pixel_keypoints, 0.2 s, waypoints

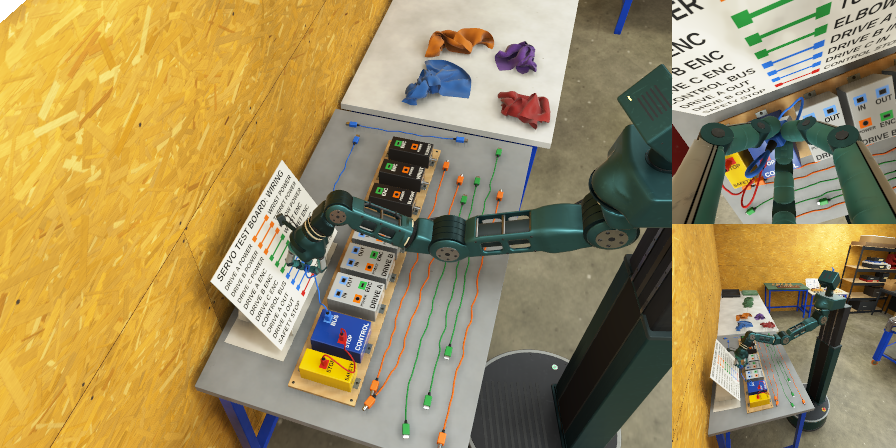R -73 104 1610, -6 53 84, 94 -25 22, 6, tips 0 -13 151, 5 3 148, -13 8 152. Base. Camera 1556, -5 -62 -78

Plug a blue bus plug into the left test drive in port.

R479523531470571519483568520t500523486i480489484m529483478 B500500500
